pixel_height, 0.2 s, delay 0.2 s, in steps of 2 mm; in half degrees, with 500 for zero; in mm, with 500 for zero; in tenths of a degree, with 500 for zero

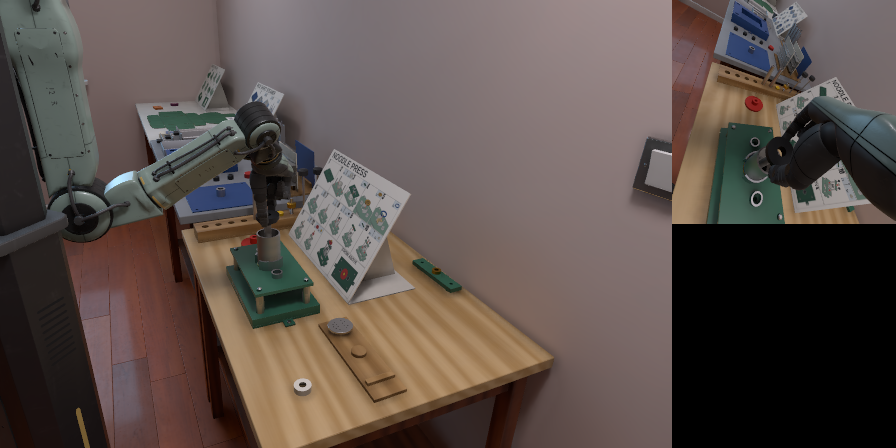R -146 423 1010, 0 100 0, 13 0 99, 30, tips 19 22 148, 19 89 150, 8 54 76, -14 51 68. Base. Camera 1397, 1 40 91, 100 -3 0

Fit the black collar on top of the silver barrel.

R267216482500500501485t501513498i502487498m500500500r500500500 B500500500
